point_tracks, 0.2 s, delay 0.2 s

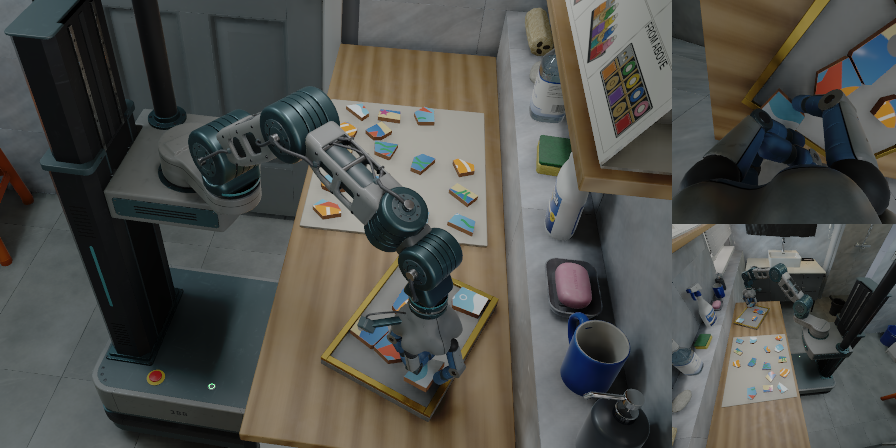R 150 242 1156, 6 73 68, 60 -57 57, 0, tips 0 22 127, 28 0 159, 0 -18 94, -28 0 159. Base. Camera 1047, 2 -71 -71
0: (425.9, 320.7, 1.075)
1: (420.3, 370.1, 1.151)
2: (426.5, 362.0, 1.162)
3: (0.000, 0.022, 0.127)
4: (0.028, 0.000, 0.159)
5: (0.000, -0.018, 0.094)
6: (-0.028, 0.000, 0.159)
base: (0.000, 0.000, 0.000)

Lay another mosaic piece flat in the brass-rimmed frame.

0: (424.3, 328.0, 1.067)
1: (419.5, 377.7, 1.142)
2: (425.2, 369.3, 1.153)
3: (0.000, 0.028, 0.121)
4: (0.016, 0.000, 0.155)
5: (0.000, -0.023, 0.093)
6: (-0.016, 0.000, 0.155)
